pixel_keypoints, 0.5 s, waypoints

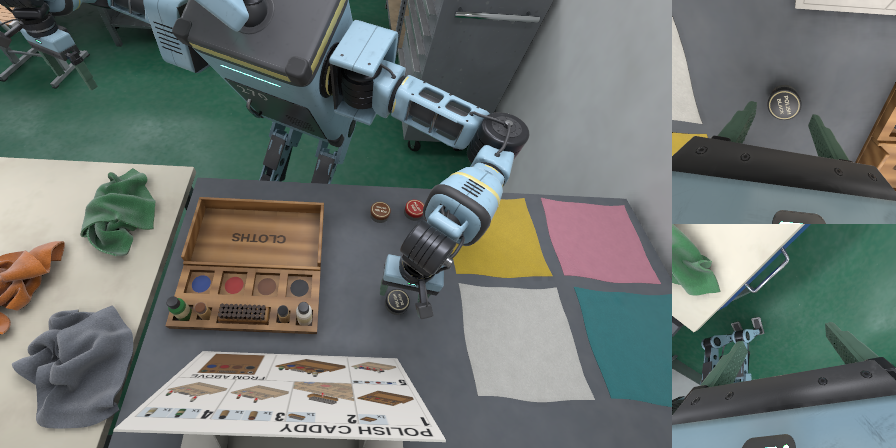R -696 -391 893, -4 54 84, -89 -40 21, 110. L 147 154 745, -5 55 83, -98 -19 7, 74. Base. Camera 770, 4 -54 -84

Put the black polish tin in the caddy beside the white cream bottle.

R209211500 L573577539543604533580615534 B500500500
